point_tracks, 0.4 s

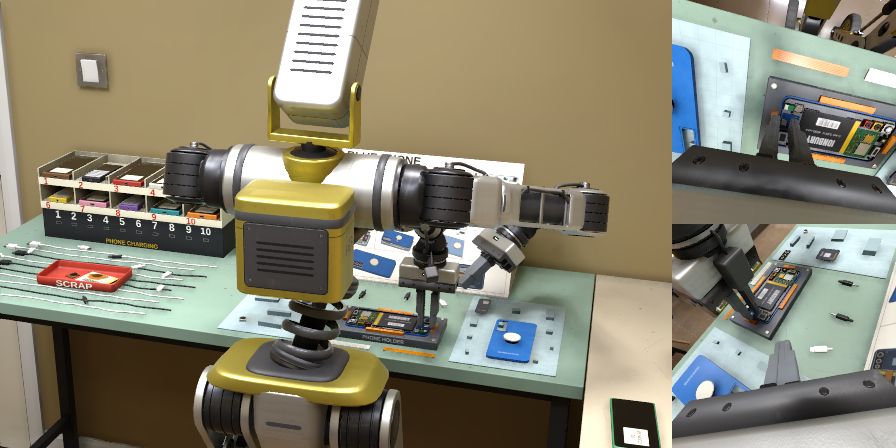R 267 119 2006, -72 69 -5, -37 -32 87, 0. L 180 190 1923, -1 94 34, -96 -11 27, 13. Base. Camera 871, 1 -94 -34
0: (505.3, 240.4, 2.012)
1: (466.4, 282.5, 1.997)
2: (461.7, 278.9, 2.015)
10: (428.7, 262.7, 1.882)
11: (417.7, 317.7, 1.927)
12: (434.2, 319.9, 1.919)
base: (0.000, 0.000, 0.000)

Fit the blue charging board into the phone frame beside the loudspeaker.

10: (428.3, 260.5, 1.880)
11: (420.5, 316.0, 1.924)
12: (430.5, 317.3, 1.919)
